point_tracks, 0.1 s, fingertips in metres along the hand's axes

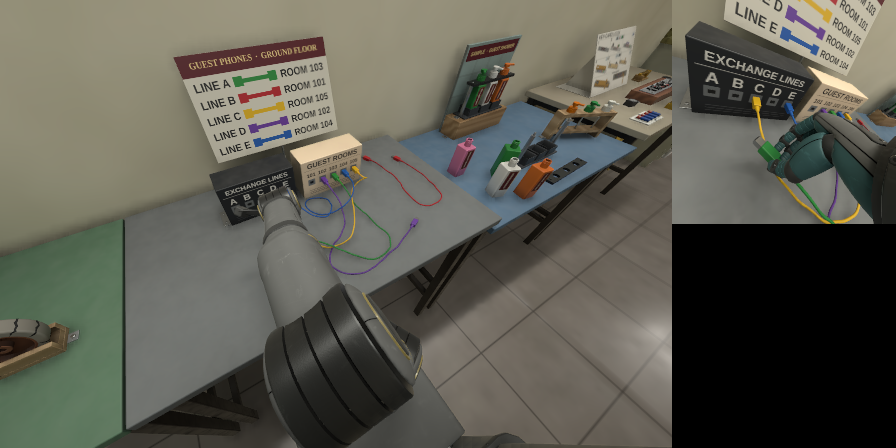R -149 -3 656, -29 58 76, 18 -74 64, 8, tips 13 27 104, 18 51 104, 3 44 106. Base. Camera 579, 0 -66 -75
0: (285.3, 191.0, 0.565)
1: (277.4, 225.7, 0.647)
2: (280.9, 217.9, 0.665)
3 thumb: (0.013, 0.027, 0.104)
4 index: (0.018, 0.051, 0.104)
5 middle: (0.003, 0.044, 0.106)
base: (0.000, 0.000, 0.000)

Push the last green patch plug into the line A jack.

0: (267.0, 193.8, 0.564)
1: (262.3, 224.5, 0.654)
2: (266.6, 219.4, 0.666)
3 thumb: (0.015, 0.044, 0.098)
4 index: (0.018, 0.044, 0.102)
5 middle: (0.004, 0.036, 0.103)
